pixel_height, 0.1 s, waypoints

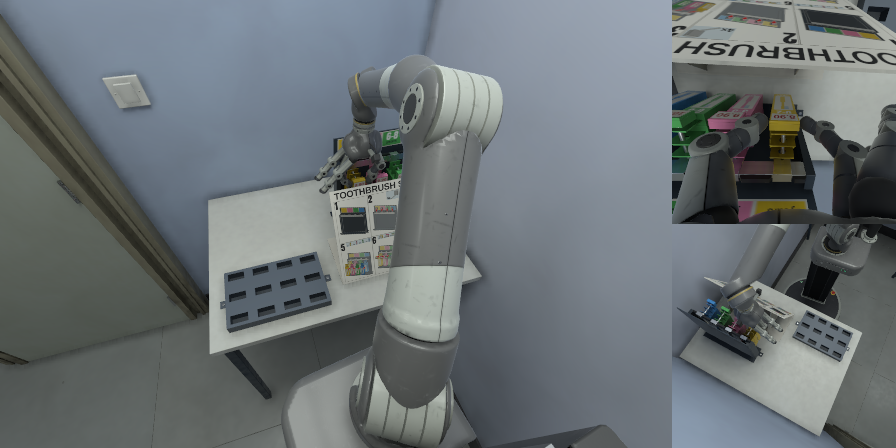R 73 596 705, -1 100 -3, -96 -2 -28, 43, tips 0 -34 176, 30 123 158, 0 32 178, -30 124 157. Base. Head -23 49. Camera 819, 0 75 66, 100 0 0

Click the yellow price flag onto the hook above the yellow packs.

R360172253500500500499t500500500i500501499m500499500 B500500501 E501500
